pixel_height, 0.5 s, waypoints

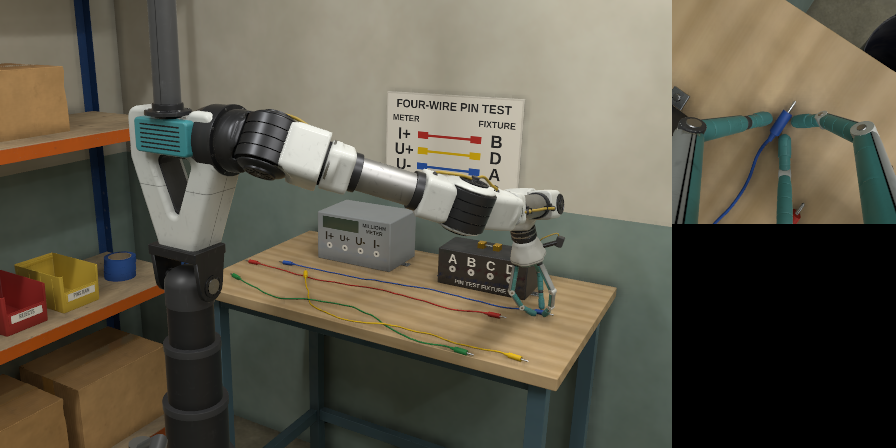R 505 702 1610, 28 96 9, -44 21 -87, 22, tips 0 -22 199, 13 9 199, -12 8 198. Base. Camera 716, 0 28 96, 100 0 0

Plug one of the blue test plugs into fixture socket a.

R539309014500500500509t500502500i504501501m490504503 B500500500
